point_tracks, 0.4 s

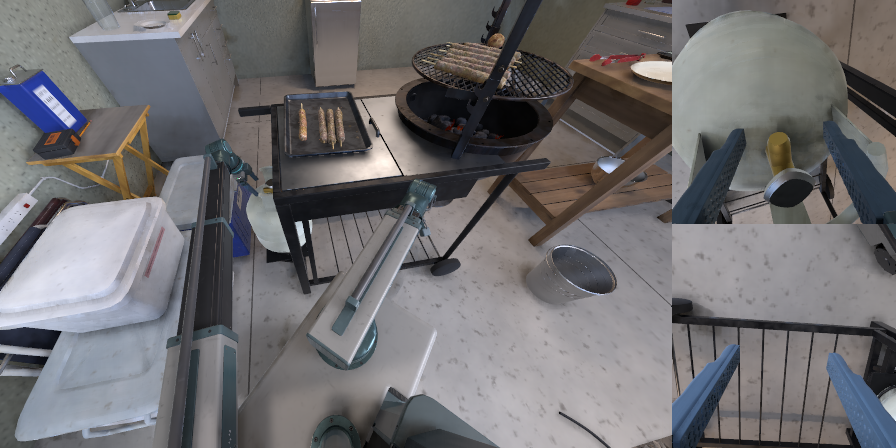R 242 54 829, 0 61 79, -99 13 -10, 80. L -350 -166 979, 19 35 92, -19 -91 38, 71. Camera 1298, 0 -61 -80
0: (409.0, 217.3, 0.734)
1: (413.3, 235.8, 0.834)
2: (387.4, 239.5, 0.824)
10: (238.8, 169.5, 0.869)
11: (254.4, 176.4, 0.997)
12: (255.5, 193.9, 0.962)

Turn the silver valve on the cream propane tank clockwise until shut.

0: (409.0, 217.3, 0.734)
1: (413.3, 235.8, 0.834)
2: (387.4, 239.4, 0.824)
10: (249.2, 168.3, 0.873)
11: (262.9, 175.7, 1.001)
12: (265.8, 192.6, 0.965)
